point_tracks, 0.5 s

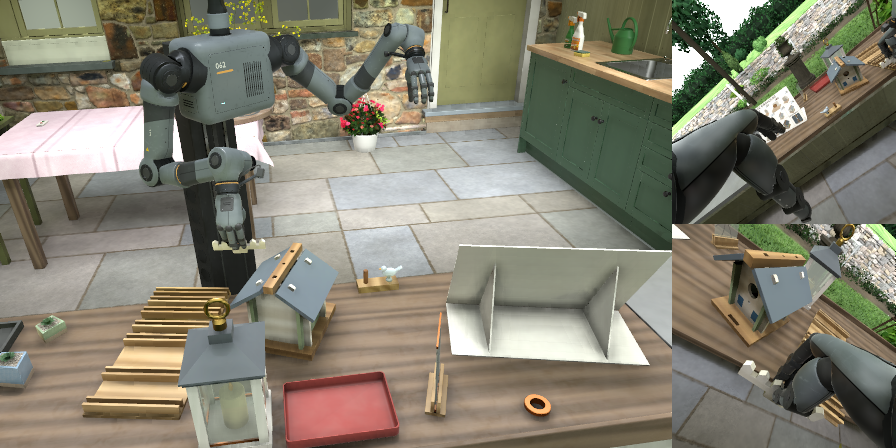R -255 51 1386, 9 79 60, 2 60 -80, 4, tips 16 31 123, 24 51 125, 6 52 123, -14 43 56. L 255 -402 1658, 6 96 27, -10 -26 96, 96, tips 17 13 122, 29 -106 123, 6 -107 125, -18 -107 121. Base. Camera 1640, -3 -88 -47
0: (230.7, 205.5, 1.314)
1: (240.6, 239.1, 1.395)
2: (239.5, 244.7, 1.376)
3: (0.016, 0.031, 0.123)
4: (0.024, 0.051, 0.125)
5: (0.006, 0.052, 0.123)
6: (-0.014, 0.043, 0.056)
10: (413.6, 58.7, 1.626)
11: (410.2, 97.3, 1.714)
12: (419.0, 98.3, 1.603)
13: (0.017, 0.013, 0.122)
14: (0.029, -0.106, 0.123)
15: (0.006, -0.107, 0.125)
16: (-0.018, -0.107, 0.121)
base: (0.000, 0.000, 0.000)

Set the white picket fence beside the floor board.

0: (288.7, 217.1, 1.349)
1: (287.9, 259.9, 1.386)
2: (285.8, 262.1, 1.367)
3: (0.020, 0.048, 0.117)
4: (0.023, 0.040, 0.120)
5: (0.006, 0.047, 0.121)
10: (413.6, 58.7, 1.626)
11: (410.2, 97.2, 1.714)
12: (419.0, 98.3, 1.603)
